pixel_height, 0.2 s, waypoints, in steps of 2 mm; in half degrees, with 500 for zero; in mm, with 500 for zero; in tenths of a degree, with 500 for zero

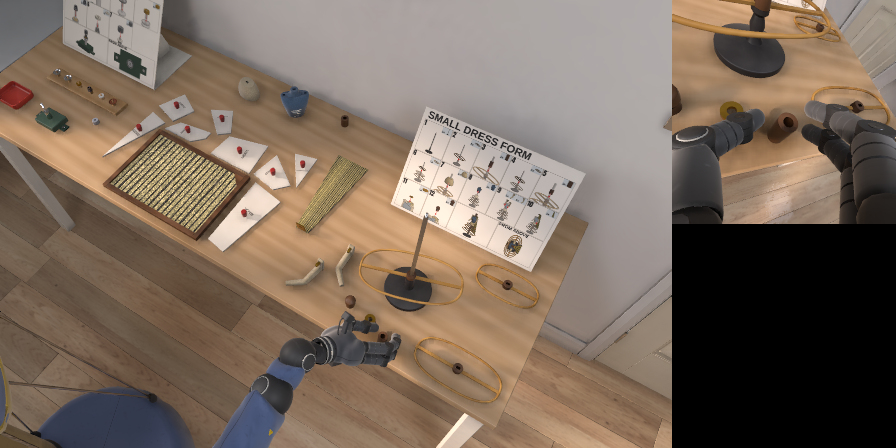R 110 1286 478, 72 58 39, 63 -32 -70, 45, tips 0 -34 177, 15 33 178, -15 33 178. Base. Camera 2087, 0 85 53, 100 0 0

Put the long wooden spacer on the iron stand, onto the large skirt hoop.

R380335401500500500499t500500500i500500500m500501500
